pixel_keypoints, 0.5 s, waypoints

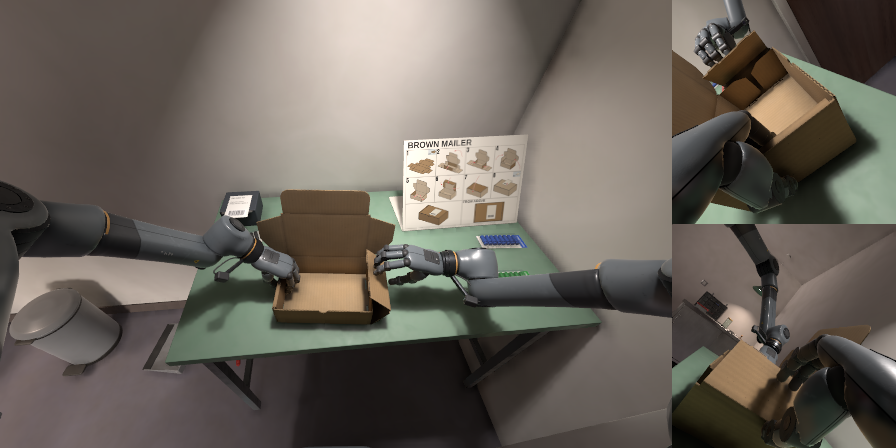R 129 130 658, -74 43 53, -67 -58 -47, 47, tips 17 15 124, 26 79 125, 6 79 124, -15 78 121. L -147 175 716, 0 71 70, -100 -2 1, 4, tips 17 -38 123, 24 -58 125, 6 -59 124, -14 -59 121. Base. Head -1 45. Camera 654, 0 -71 -70

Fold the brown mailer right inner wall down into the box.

R581556523546588518533572525t500500500i500499501m500500500r500500500 L439553500444593500450593500t504477490i499517492m500505497r500503499 B500500500
